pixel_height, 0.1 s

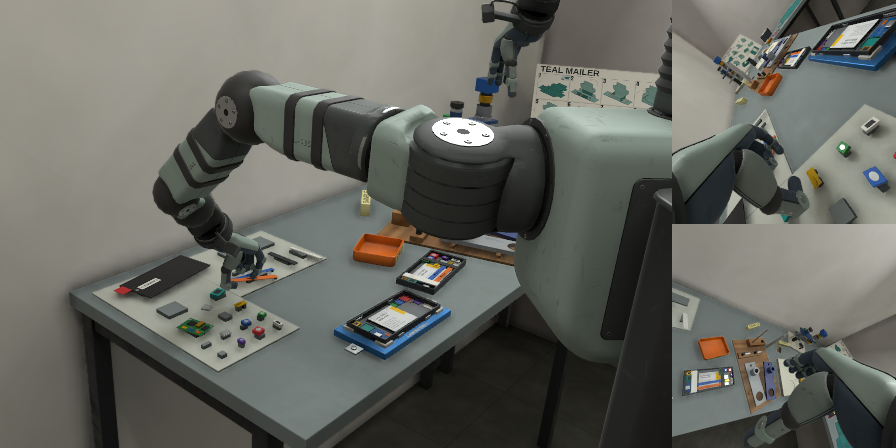R 289 215 1161, 0 100 0, -9 0 100, 81, tips 13 -10 103, 18 89 104, 3 90 105, -11 90 102. L -133 573 1089, 2 100 1, -60 2 -80, 21, tips 14 -16 90, 14 -63 92, 5 -36 62, -8 -34 56. Base. Camera 618, 2 38 92, 100 -5 0

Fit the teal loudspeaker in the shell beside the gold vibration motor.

R502084403 L230282042499481501499t500500500i500500500m500500500r500500500 B500500500
